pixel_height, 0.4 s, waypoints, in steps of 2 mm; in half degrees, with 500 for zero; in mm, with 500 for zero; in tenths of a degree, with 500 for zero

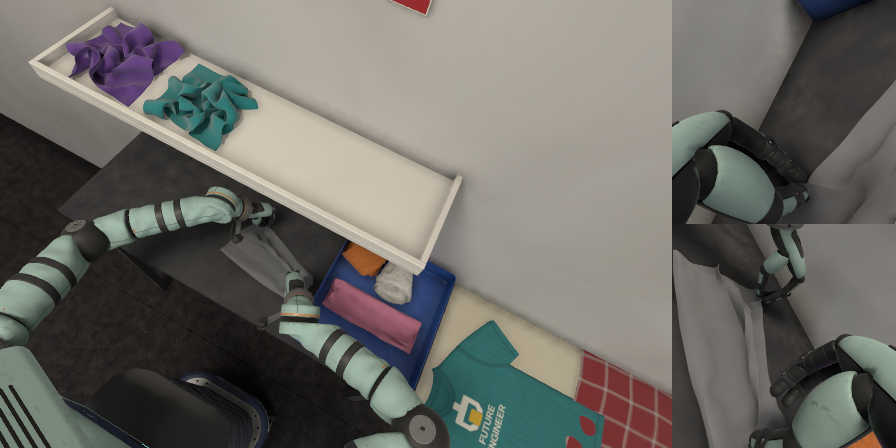R -6 888 259, -1 100 7, -4 -7 100, 29, tips 12 19 105, 18 60 106, 4 61 105. L -97 946 471, 2 100 2, -84 3 -53, 0, tips 15 -35 103, 19 -46 105, 4 -47 104. Base. Camera 1776, 10 89 45, 99 -12 0

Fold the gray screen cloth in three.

R292290444500500500499t500500500i500499500m500500500 L256219428508480490500t500486494i498512494m500504498 B500501500
